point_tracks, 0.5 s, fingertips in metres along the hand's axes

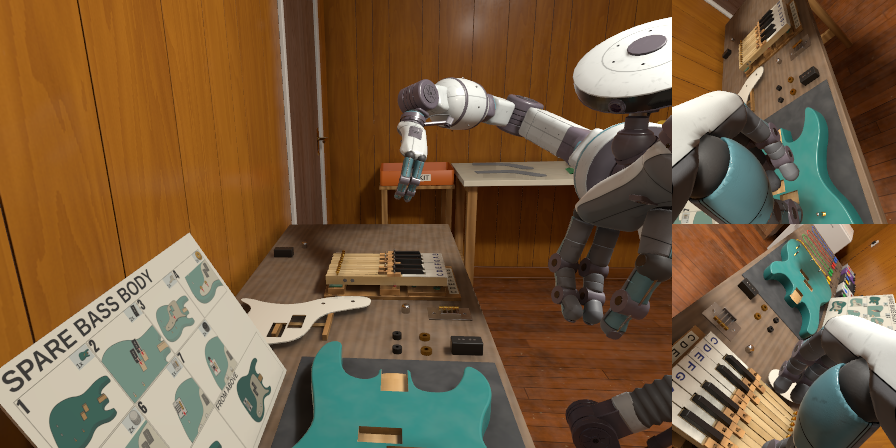R 173 -89 1212, -25 91 32, -9 31 -95, 51, tips 22 23 153, 34 93 155, 9 94 155. L 266 87 476, -25 97 8, 21 13 -97, 20, tips 21 -38 153, 34 -78 154, 9 -78 155. Base. Camera 490, -4 -96 -28
0: (416.5, 143.3, 1.173)
1: (401.7, 185.3, 1.245)
2: (402.9, 191.9, 1.179)
3 thumb: (0.022, 0.023, 0.153)
4 index: (0.034, 0.093, 0.155)
5 middle: (0.009, 0.094, 0.155)
10: (633.6, 194.3, 0.466)
11: (613.5, 316.0, 0.456)
12: (583.9, 303.7, 0.495)
13 thumb: (0.021, -0.038, 0.153)
14 index: (0.034, -0.078, 0.154)
15 middle: (0.009, -0.078, 0.155)
base: (0.000, 0.000, 0.000)

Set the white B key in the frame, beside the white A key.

0: (436.7, 144.8, 1.163)
1: (417.9, 185.8, 1.236)
2: (420.1, 193.0, 1.170)
3 thumb: (0.022, 0.022, 0.153)
5 middle: (0.009, 0.093, 0.155)
10: (632.3, 194.7, 0.467)
11: (612.5, 316.4, 0.456)
12: (582.7, 304.1, 0.495)
14 index: (0.034, -0.077, 0.154)
